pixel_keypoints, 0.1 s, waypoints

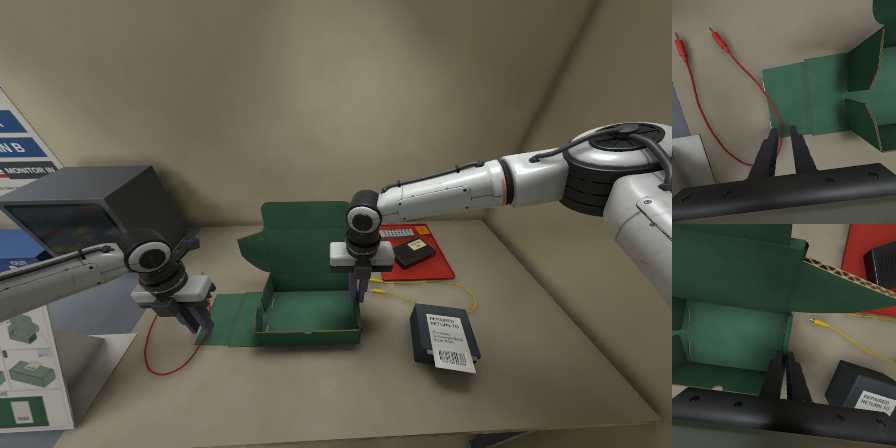R 52 180 560, 0 78 62, 100 -1 2, 9. L -322 246 538, 0 78 62, 100 -1 2, 22. Base. Camera 576, 0 -78 -62

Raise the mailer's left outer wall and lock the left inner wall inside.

R523563513516609511523609511 L346606505376650504358650504
